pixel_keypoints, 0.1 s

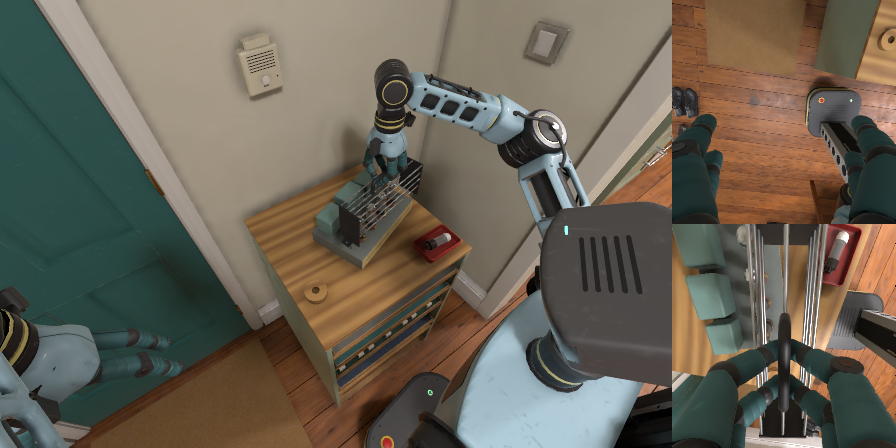R 113 -113 729, 4 65 76, 73 50 -47, 0, tips 18 -4 131, 19 5 131, -19 4 131, -19 -5 130. L -248 188 333, 5 64 77, 75 -53 40, 112, tips 19 66 131, 19 -66 131, -19 -66 131, -19 66 131. Base. Camera 1592, -4 -64 -77

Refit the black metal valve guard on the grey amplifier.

R548348560541409553548414555t500508496i500488494m500488494r500512494 L178709501 B500500500
